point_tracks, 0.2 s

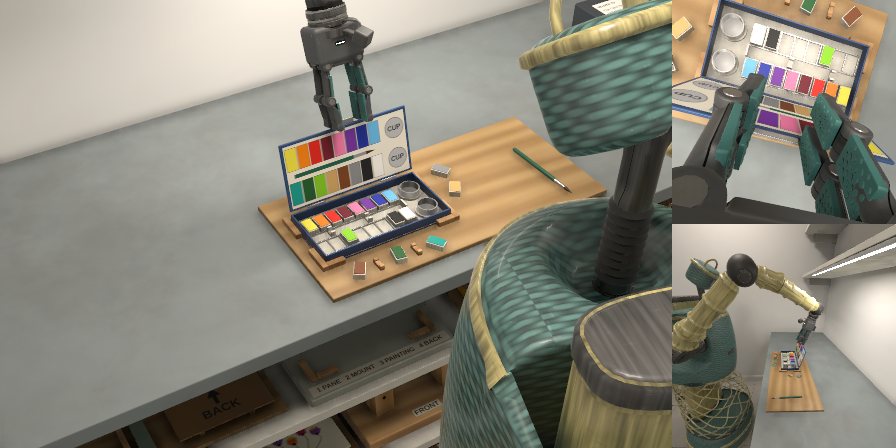R 18 -176 1598, 20 92 35, -87 33 -36, 40. Camera 1827, -1 -77 -64
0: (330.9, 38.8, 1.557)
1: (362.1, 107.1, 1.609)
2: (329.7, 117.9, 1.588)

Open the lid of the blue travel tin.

0: (327.7, 38.8, 1.565)
1: (358.1, 107.4, 1.616)
2: (327.7, 117.4, 1.595)
